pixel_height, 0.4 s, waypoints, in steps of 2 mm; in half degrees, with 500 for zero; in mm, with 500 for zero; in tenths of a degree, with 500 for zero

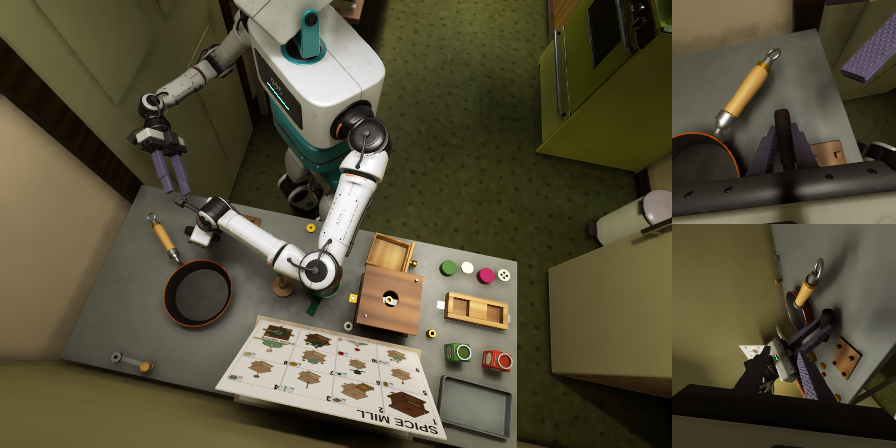R -399 880 447, 36 21 -91, 38 86 35, 50. L -371 1013 369, -45 88 12, 25 0 97, 26. Base. Camera 1866, 5 93 37, 100 -5 0

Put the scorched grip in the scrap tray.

R176189493 L203231462503484494475 B500500500
